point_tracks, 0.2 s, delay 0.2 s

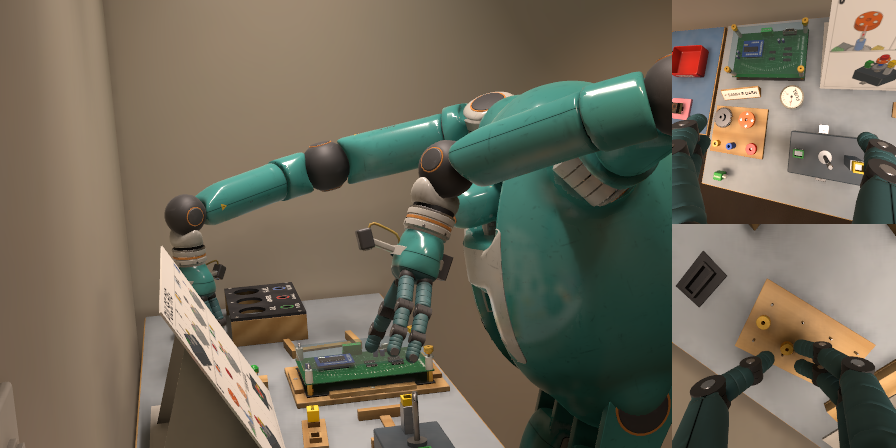R -247 214 1966, 7 98 18, 83 4 -55, 20, tips 0 -19 145, 12 18 147, -12 18 147. L 62 151 1339, -33 94 -12, -19 6 98, 126, tips 0 84 140, 12 -83 141, -12 -83 141. Base. Camera 600, -7 -98 -18
0: (190.6, 277.3, 1.944)
1: (188.6, 341.4, 1.977)
2: (205.5, 343.7, 1.955)
3: (0.000, -0.019, 0.145)
4: (0.012, 0.018, 0.147)
5: (-0.012, 0.018, 0.147)
10: (417.2, 254.4, 1.354)
11: (372.7, 344.5, 1.410)
12: (400.5, 350.1, 1.267)
13: (0.000, 0.084, 0.140)
14: (0.012, -0.083, 0.141)
15: (-0.012, -0.083, 0.141)
base: (0.000, 0.000, 0.000)

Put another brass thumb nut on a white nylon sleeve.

0: (192.3, 286.4, 1.946)
1: (189.7, 350.0, 1.980)
2: (206.6, 352.6, 1.958)
3: (0.000, -0.018, 0.145)
4: (0.012, 0.018, 0.146)
5: (-0.012, 0.019, 0.146)
10: (417.1, 254.3, 1.353)
11: (372.7, 344.3, 1.410)
12: (400.4, 349.9, 1.267)
